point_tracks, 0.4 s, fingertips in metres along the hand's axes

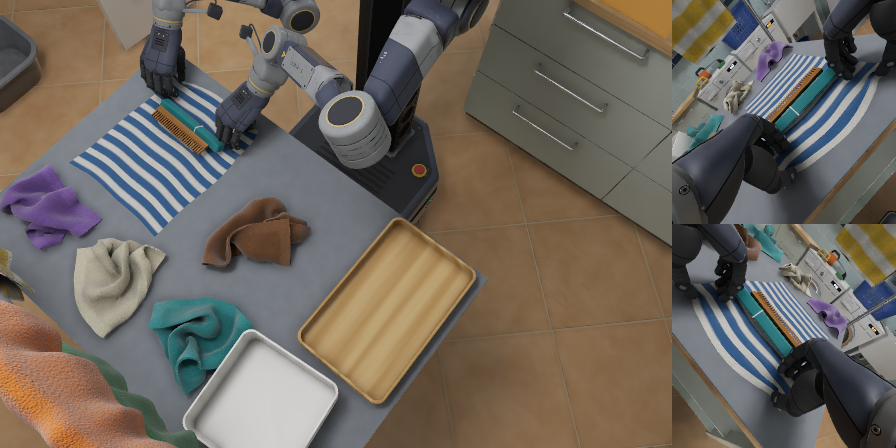R -355 -311 1292, -2 41 91, -34 86 -39, 29, tips 14 24 125, 21 67 126, 5 68 126, -13 69 122, -27 72 110. L -210 -202 1248, -5 41 91, 83 -49 27, 29, tips 14 -24 124, 21 -67 126, 4 -68 126, -13 -69 122, -27 -71 109. Base. Camera 1099, 0 -37 -93
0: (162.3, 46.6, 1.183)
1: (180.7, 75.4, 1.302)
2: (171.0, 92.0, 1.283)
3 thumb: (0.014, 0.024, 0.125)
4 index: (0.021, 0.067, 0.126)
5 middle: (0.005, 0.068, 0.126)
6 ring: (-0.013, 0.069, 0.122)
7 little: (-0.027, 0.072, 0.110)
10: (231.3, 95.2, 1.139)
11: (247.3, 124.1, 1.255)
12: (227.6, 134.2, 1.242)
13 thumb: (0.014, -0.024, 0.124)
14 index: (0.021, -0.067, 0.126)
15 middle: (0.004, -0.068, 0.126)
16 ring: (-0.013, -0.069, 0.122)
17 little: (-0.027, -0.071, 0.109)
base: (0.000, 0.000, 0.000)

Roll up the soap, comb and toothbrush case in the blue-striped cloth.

0: (161.7, 48.6, 1.184)
1: (178.9, 79.5, 1.300)
2: (171.7, 91.7, 1.286)
3 thumb: (0.015, 0.033, 0.123)
4 index: (0.021, 0.061, 0.125)
5 middle: (0.004, 0.063, 0.125)
6 ring: (-0.013, 0.059, 0.122)
7 little: (-0.027, 0.061, 0.110)
10: (230.4, 97.1, 1.142)
11: (242.1, 128.0, 1.255)
12: (230.7, 133.9, 1.247)
13 thumb: (0.015, -0.030, 0.125)
14 index: (0.021, -0.062, 0.126)
15 middle: (0.004, -0.062, 0.126)
16 ring: (-0.013, -0.060, 0.122)
17 little: (-0.027, -0.062, 0.109)
